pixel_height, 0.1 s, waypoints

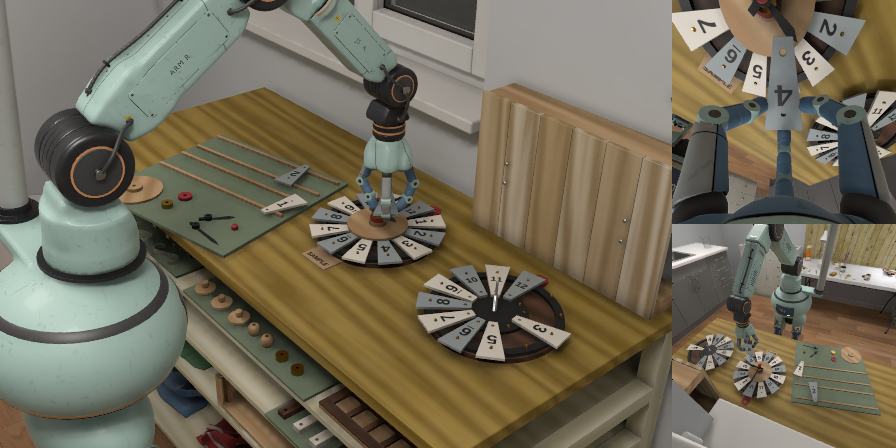R 96 842 1474, 0 100 -2, 81 -1 -58, 39, tips 0 -28 146, 24 13 145, -23 13 146. Base. Camera 974, 0 51 86, 100 0 0

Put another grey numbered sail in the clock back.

R396214130499502500486t500510497i488492495m509494497 B500500500
